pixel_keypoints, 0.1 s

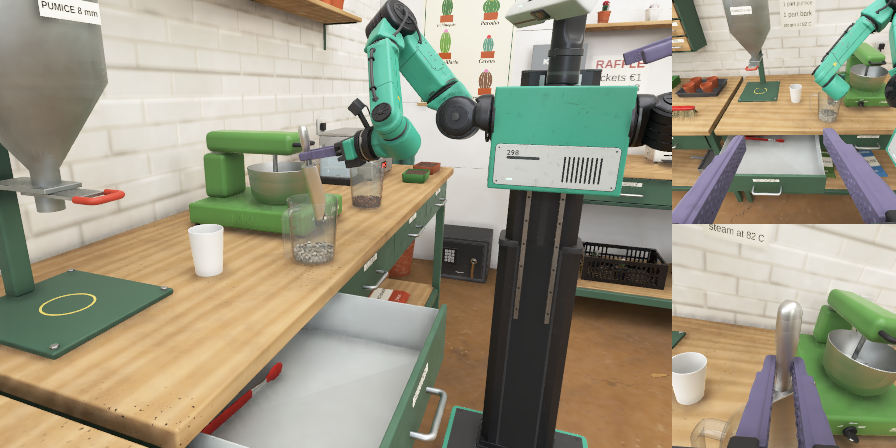R -63 -155 1048, -84 6 54, 48 -35 80, 16. L 412 -227 626, -89 26 38, 30 -29 91, 80. Camera 1246, 0 -96 -28

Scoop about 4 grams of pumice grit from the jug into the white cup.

R517384500469398506473394494 L887190500794249500816245500
